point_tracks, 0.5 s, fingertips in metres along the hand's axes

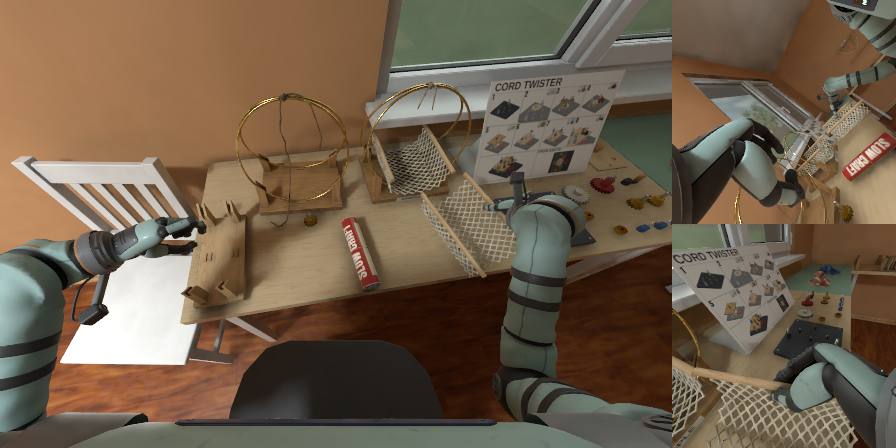R 380 -43 579, -31 -13 94, 95 -7 30, 0, tips 11 32 104, 18 41 104, 5 45 105. L -234 23 412, 59 5 80, -64 63 44, 15, tips 14 -20 91, 14 -59 92, 5 -36 62. Base. Head 0 50. Camera 1358, 0 -54 -84
0: (546.2, 208.7, 0.465)
1: (486.6, 205.6, 0.575)
2: (492.7, 205.2, 0.582)
3 thumb: (0.011, 0.032, 0.104)
4 index: (0.018, 0.041, 0.104)
5 middle: (0.005, 0.045, 0.105)
10: (107.1, 236.2, 0.316)
11: (197.2, 242.4, 0.420)
12: (205.1, 230.2, 0.405)
13 thumb: (0.014, -0.020, 0.091)
14 index: (0.014, -0.059, 0.092)
15 middle: (0.005, -0.036, 0.062)
base: (0.000, 0.000, 0.000)
head: (0.000, 0.873)

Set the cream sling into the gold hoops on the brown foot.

0: (515.6, 208.4, 0.429)
1: (460.8, 203.3, 0.541)
2: (468.0, 203.8, 0.546)
3 thumb: (0.018, 0.064, 0.085)
4 index: (0.016, 0.024, 0.094)
5 middle: (0.004, 0.030, 0.097)
10: (107.0, 236.5, 0.316)
11: (197.1, 242.5, 0.420)
12: (205.0, 230.5, 0.405)
13 thumb: (0.014, -0.020, 0.090)
15 middle: (0.005, -0.036, 0.063)
